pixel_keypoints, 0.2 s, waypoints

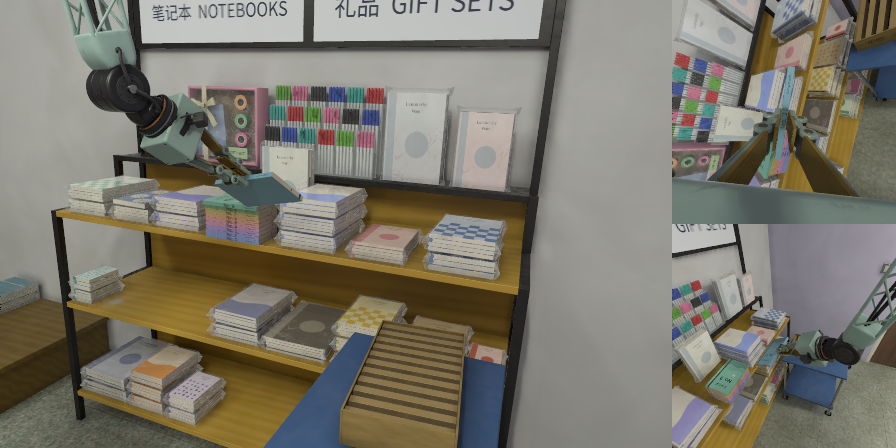R -232 -115 1130, 50 40 77, -16 92 -37, 12. Base. Camera 590, 4 -97 -26

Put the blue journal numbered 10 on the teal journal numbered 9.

R357397531393416533391428540 B500500500
